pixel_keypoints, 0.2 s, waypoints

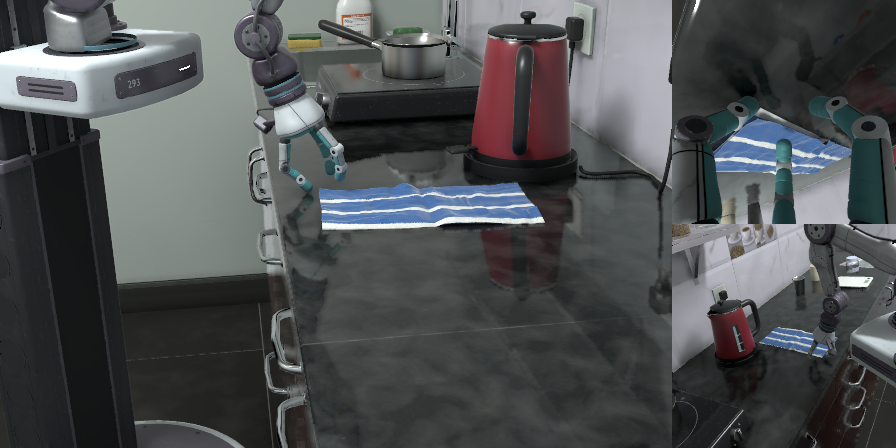R -17 -74 1297, 41 86 31, 88 -46 14, 46, tips 0 -30 123, 26 15 123, -25 15 123. Camera 429, -2 -93 -36

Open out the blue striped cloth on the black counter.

R459317495t500501500i500500500m500500500
